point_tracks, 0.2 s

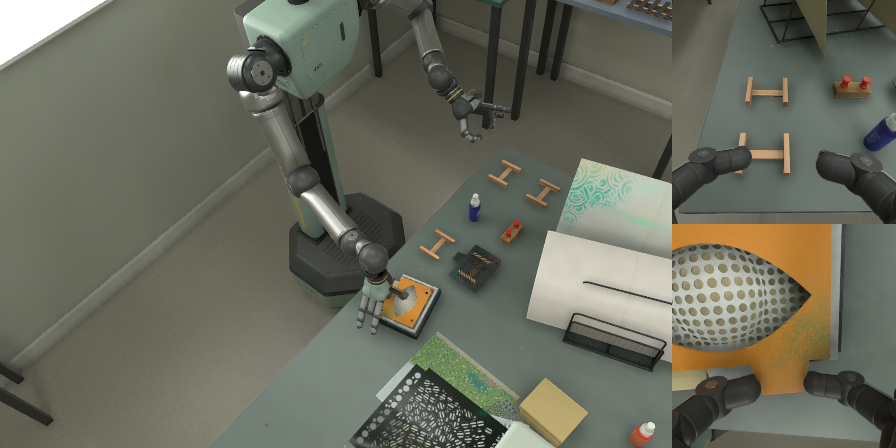R 135 235 1655, 15 62 77, -51 72 -48, 28, tips 0 -25 129, 23 91 138, 0 21 130, -23 91 138. L 482 -288 1792, 65 76 3, -72 62 -31, 43, tips 0 31 129, 23 -102 129, 0 -30 131, -23 -102 129. Base. Camera 2293, -15 -59 -80
0: (376.9, 280.8, 1.562)
1: (384.7, 296.5, 1.666)
2: (376.9, 309.3, 1.643)
3: (0.000, -0.025, 0.129)
4: (0.023, 0.091, 0.138)
5: (0.000, 0.021, 0.130)
6: (-0.023, 0.091, 0.138)
10: (461.9, 103.9, 1.788)
11: (479.7, 138.5, 1.782)
12: (492.3, 127.1, 1.802)
13: (0.000, 0.031, 0.129)
14: (0.023, -0.102, 0.129)
15: (0.000, -0.030, 0.131)
16: (-0.023, -0.102, 0.129)
base: (0.000, 0.000, 0.000)

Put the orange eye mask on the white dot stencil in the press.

0: (378.1, 281.7, 1.563)
1: (384.4, 299.2, 1.664)
2: (379.0, 308.1, 1.648)
3: (0.000, -0.023, 0.128)
5: (0.000, 0.019, 0.129)
13: (0.000, 0.032, 0.129)
